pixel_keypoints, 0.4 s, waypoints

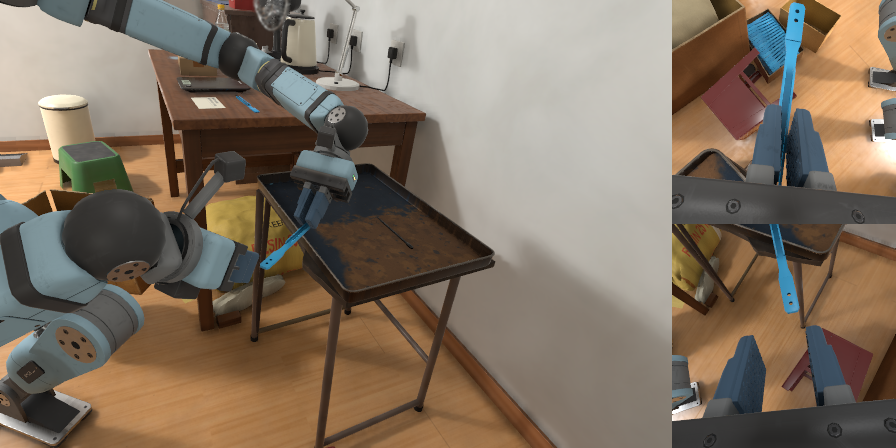R -129 45 503, 32 21 92, 88 30 -37, 36. L -46 -12 655, -36 89 -28, -91 -28 31, 9. Camera 1083, 9 -86 -50

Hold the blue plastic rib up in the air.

R356530594396546572430567575 L492399454454493454465498455
